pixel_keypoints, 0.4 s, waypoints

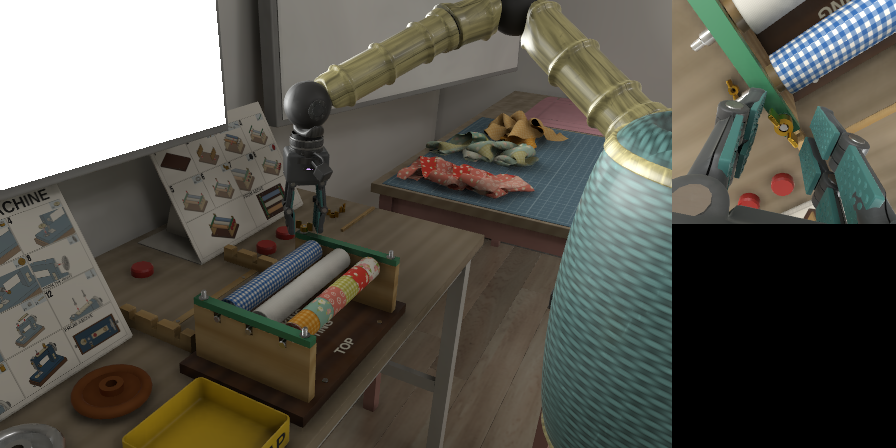R -63 -6 1214, -5 91 41, -98 4 -21, 42. Base. Camera 1394, 4 -91 -41

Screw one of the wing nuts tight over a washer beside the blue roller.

R469408500475493498461495502
